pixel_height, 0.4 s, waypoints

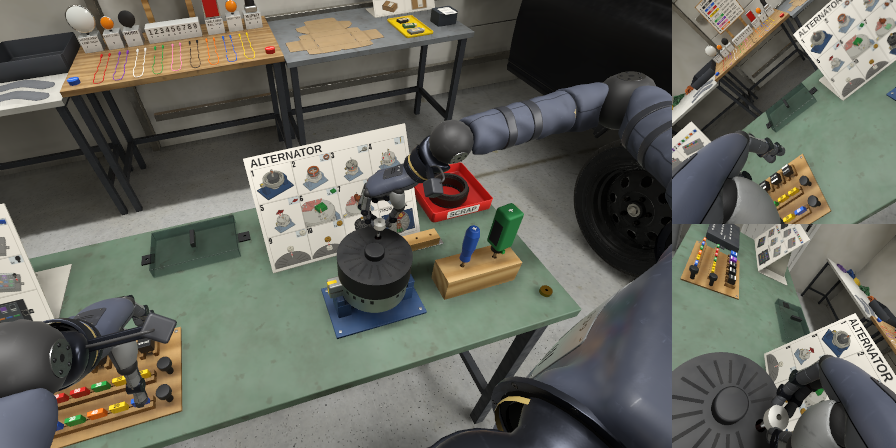R 67 574 566, -4 100 -3, -97 -3 24, 16, tips 14 32 124, 24 64 126, 6 61 125, -10 43 56, -22 42 51. L -282 482 237, 0 100 0, 28 0 -96, 96, tips 15 12 123, 24 -106 124, 6 -106 125, -10 -40 66, -22 -39 59. Base. Camera 804, -3 71 70, 100 4 0

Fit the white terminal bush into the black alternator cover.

R378228205500500500485t503524491i498485495m500490496r500500500l501499501 L141353322t500499500i500500500m500499500r500500499l501501499 B500500500
